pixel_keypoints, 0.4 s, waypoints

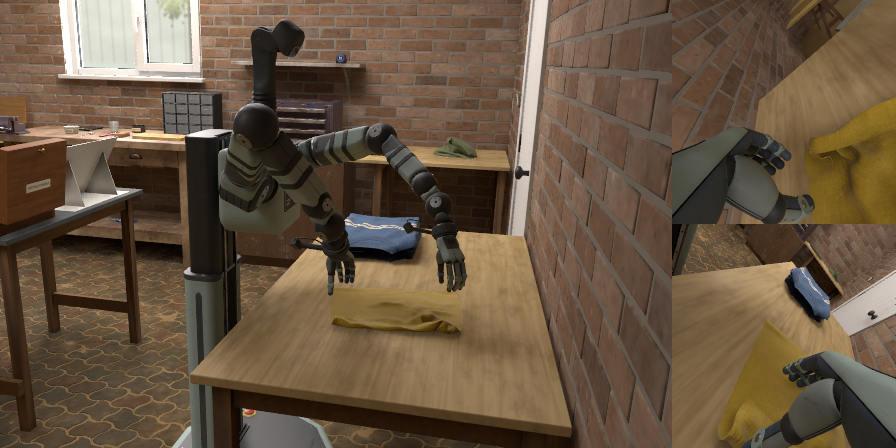R 3 151 1515, -2 97 25, 33 -23 91, 81, tips 13 -8 104, 17 87 105, 3 88 106, -10 88 102. L 275 148 1528, -2 97 25, -26 -25 93, 43, tips 12 -12 104, 18 -67 105, 3 -67 105, -10 -68 102. Base. Camera 1438, 2 -97 -26

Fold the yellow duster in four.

R510518527504594529512577524t500505501i500497500m500495500r500495500 L612515521605577519615588524t500498500i500501500m500500500r500501500 B500500500
